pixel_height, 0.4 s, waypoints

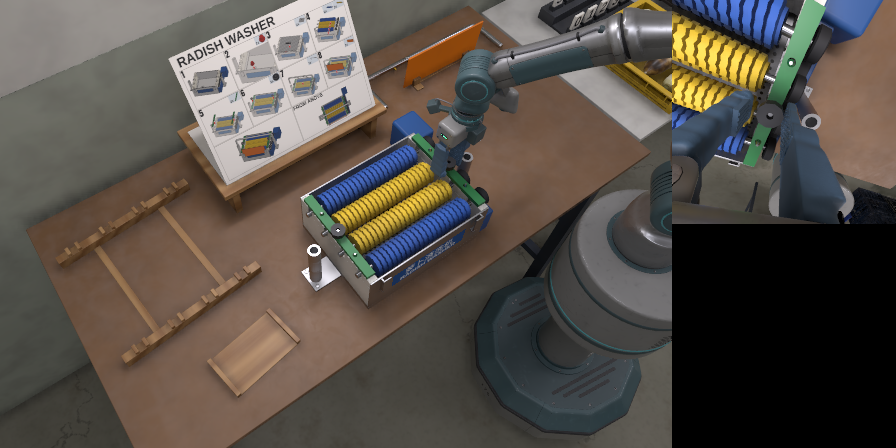R 263 1021 786, 0 100 0, 75 0 66, 39. Base. Camera 1172, 0 86 52, 100 0 0

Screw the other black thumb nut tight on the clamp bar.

R451158151500482500490 B500500500
